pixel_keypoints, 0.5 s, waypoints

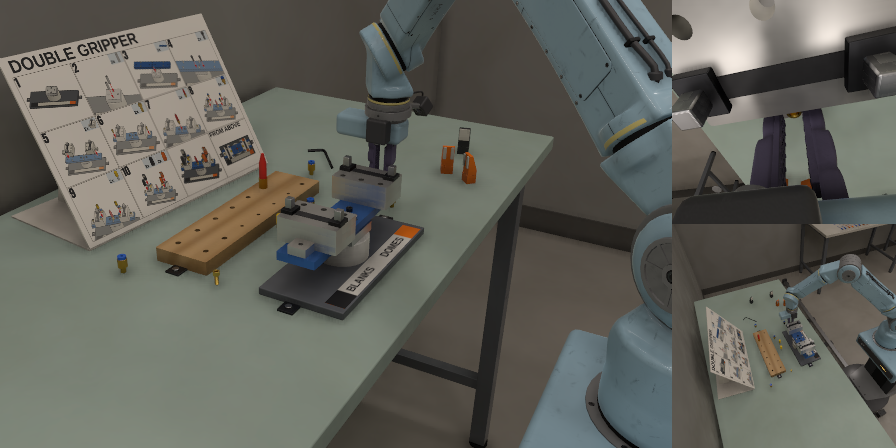R 76 -82 1159, -2 89 45, -88 -23 41, 13. Base. Camera 549, 2 -89 -45

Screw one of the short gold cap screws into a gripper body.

R547312494551426495535421494 B500500500
